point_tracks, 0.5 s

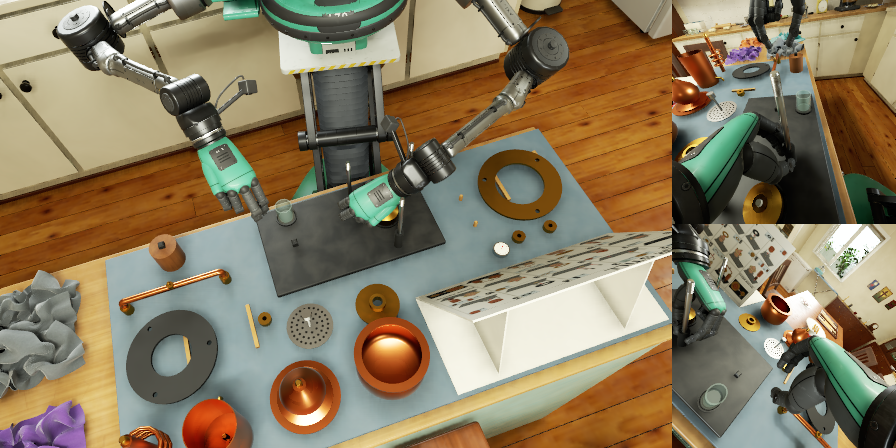R -153 -37 917, 13 61 78, 54 62 -57, 30, tips 15 24 124, 23 70 125, 6 70 125, -10 40 66, -21 39 60. L 34 -40 1041, -25 15 96, 79 -54 29, 10, tips 15 -33 124, 24 -60 126, 6 -56 124, -10 -43 56, -22 -41 51. Base. Camera 929, -7 -51 -85
0: (232.5, 156.2, 0.823)
1: (245.8, 194.9, 0.932)
2: (257.9, 211.2, 0.903)
3: (0.015, 0.024, 0.124)
4: (0.023, 0.070, 0.125)
5: (0.006, 0.070, 0.125)
6: (-0.010, 0.040, 0.066)
7: (-0.021, 0.039, 0.060)
10: (369.8, 192.0, 0.926)
11: (357.0, 200.2, 1.045)
12: (345.8, 207.7, 1.037)
13: (0.015, -0.033, 0.124)
14: (0.024, -0.060, 0.126)
15: (0.006, -0.056, 0.124)
16: (-0.010, -0.043, 0.056)
17: (-0.022, -0.041, 0.051)
base: (0.000, 0.000, 0.000)

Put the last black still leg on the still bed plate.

0: (232.2, 156.6, 0.823)
1: (245.6, 195.2, 0.931)
2: (257.7, 211.4, 0.903)
4: (0.023, 0.069, 0.125)
10: (369.1, 192.7, 0.929)
11: (357.8, 199.7, 1.050)
12: (344.0, 209.0, 1.039)
13: (0.015, -0.029, 0.124)
14: (0.024, -0.064, 0.126)
15: (0.006, -0.060, 0.124)
17: (-0.021, -0.041, 0.051)
